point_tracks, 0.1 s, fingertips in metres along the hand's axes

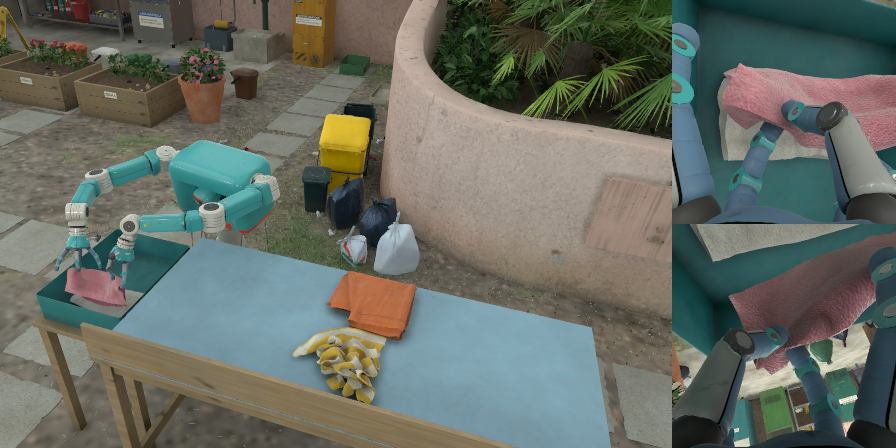R -979 167 1963, -1 100 8, 32 8 -94, 2, tips 0 -5 123, 75 0 122, 0 10 123, -75 0 122. L -822 199 1924, -34 93 16, -70 -14 -71, 1, tips 0 7 123, 75 0 122, 0 -8 124, -75 0 122. Base. Camera 2095, 5 -84 -54
0: (76.9, 235.5, 1.953)
1: (78.4, 266.4, 1.973)
2: (77.5, 267.3, 1.952)
3 thumb: (0.000, -0.005, 0.123)
4 index: (0.075, 0.000, 0.122)
5 middle: (0.000, 0.010, 0.123)
6 ring: (-0.075, 0.000, 0.122)
10: (123.4, 246.9, 1.905)
11: (111.8, 276.3, 1.917)
12: (117.3, 276.6, 1.931)
13 thumb: (0.000, 0.007, 0.123)
14 index: (0.075, 0.000, 0.122)
15 middle: (0.000, -0.008, 0.124)
16 ring: (-0.075, 0.000, 0.122)
base: (0.000, 0.000, 0.000)

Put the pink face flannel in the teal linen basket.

0: (77.8, 237.8, 1.962)
1: (79.3, 268.6, 1.982)
2: (78.5, 269.4, 1.963)
3 thumb: (0.000, 0.018, 0.105)
5 middle: (0.000, -0.023, 0.097)
6 ring: (-0.076, 0.000, 0.122)
10: (124.4, 249.5, 1.912)
11: (112.9, 278.8, 1.924)
12: (118.2, 279.1, 1.938)
13 thumb: (0.000, -0.016, 0.106)
14 index: (0.075, 0.000, 0.121)
15 middle: (0.000, 0.026, 0.096)
16 ring: (-0.075, 0.000, 0.121)
